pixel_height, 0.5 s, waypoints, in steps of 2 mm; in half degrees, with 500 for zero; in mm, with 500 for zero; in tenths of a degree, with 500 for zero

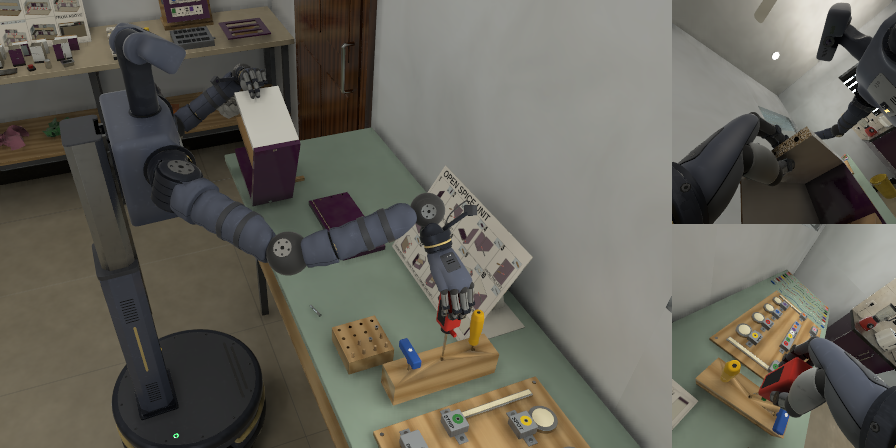R 267 969 931, 5 100 1, 45 -1 -89, 35, tips 15 21 124, 20 71 125, 3 72 125, -12 72 122, -28 67 110. L -245 876 1714, 33 37 -87, -13 93 35, 9, tips 15 -34 124, 23 -58 125, 6 -58 125, -10 -43 56, -22 -42 51. Base. Camera 2086, 0 63 78, 100 -1 0

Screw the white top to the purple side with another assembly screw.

R452304557501500500486t505550475i500470489m501483494r501493499l500500500 L254096605501500500491t506454471i495526487m498525485r500500500l500500500 B500500500
